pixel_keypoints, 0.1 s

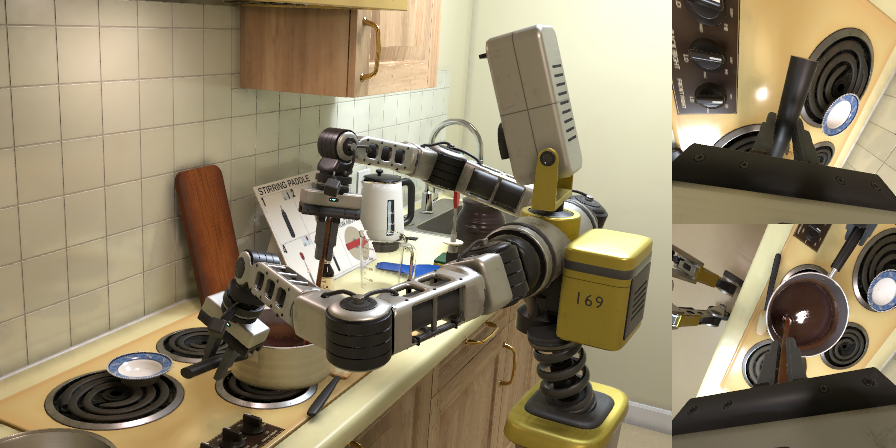R -23 57 1503, -13 99 11, -97 -10 -23, 9. L -209 244 1350, -40 82 41, -75 -55 36, 23. Base. Camera 673, 4 -97 -25

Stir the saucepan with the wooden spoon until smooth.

R493455498484548495475545496 L402630500370701499386721501 B500500500
